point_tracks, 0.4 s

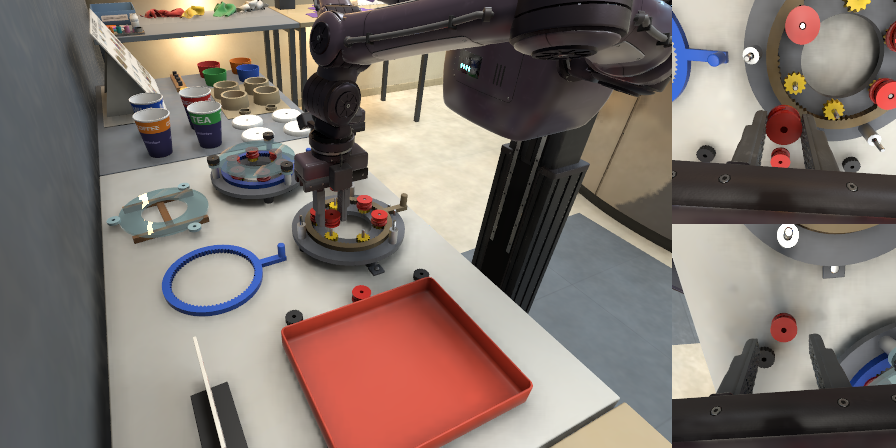R 3 -143 952, -1 81 59, -90 25 -36, 46. L -8 -14 726, -1 81 59, 90 -24 35, 31. Base. Camera 519, 1 -81 -59
0: (337.1, 109.5, 0.882)
1: (349.0, 157.6, 0.964)
2: (323.2, 163.2, 0.941)
10: (330.5, 152.3, 0.655)
11: (343.3, 211.4, 0.735)
12: (316.9, 218.3, 0.717)
base: (0.000, 0.000, 0.000)

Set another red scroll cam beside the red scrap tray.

0: (349.7, 104.2, 0.814)
1: (361.4, 156.2, 0.897)
2: (333.9, 162.3, 0.873)
10: (328.0, 178.6, 0.584)
11: (338.3, 242.0, 0.661)
12: (317.7, 248.0, 0.649)
